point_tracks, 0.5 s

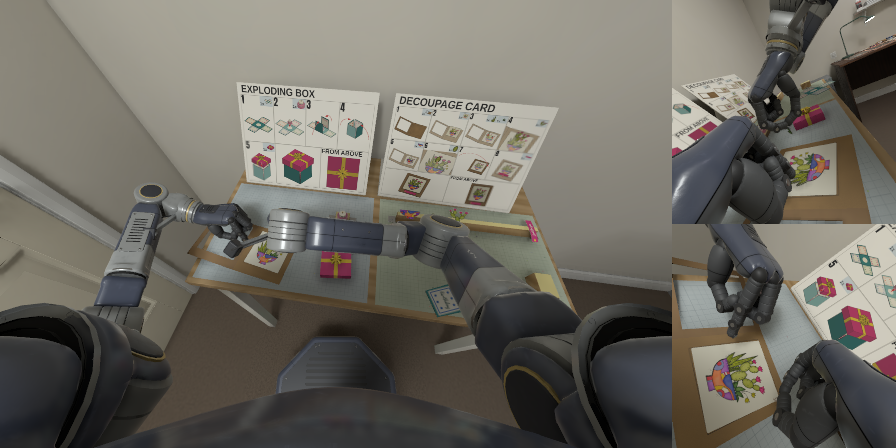R -138 45 603, 0 56 83, -40 -76 51, 0, tips 17 40 106, 19 52 108, 7 43 67, -10 41 60, -22 40 55. L -246 44 617, 52 65 56, -86 37 36, 0, tips 21 -44 80, 17 -46 124, 6 -44 74, -10 -40 66, -22 -38 60. Base. Head 0 56. Camera 580, 0 -56 -83
0: (273.4, 213.1, 0.503)
1: (284.7, 242.6, 0.598)
2: (282.7, 236.7, 0.608)
3: (0.017, 0.040, 0.106)
4: (0.019, 0.052, 0.108)
5: (0.007, 0.043, 0.067)
6: (-0.010, 0.041, 0.060)
7: (-0.022, 0.040, 0.055)
10: (209.7, 209.1, 0.550)
11: (243.2, 240.2, 0.621)
12: (248.4, 237.7, 0.613)
13: (0.021, -0.044, 0.080)
14: (0.017, -0.046, 0.124)
15: (0.006, -0.044, 0.074)
16: (-0.010, -0.040, 0.066)
17: (-0.022, -0.038, 0.060)
base: (0.000, 0.000, 0.000)
head: (0.000, 0.977)

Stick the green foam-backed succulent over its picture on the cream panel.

0: (260.8, 219.3, 0.519)
1: (273.7, 247.2, 0.613)
2: (271.5, 241.4, 0.623)
3: (0.018, 0.044, 0.105)
4: (0.020, 0.049, 0.107)
10: (209.7, 208.9, 0.550)
11: (243.2, 240.1, 0.620)
12: (248.4, 237.6, 0.613)
13: (0.021, -0.044, 0.081)
14: (0.017, -0.047, 0.125)
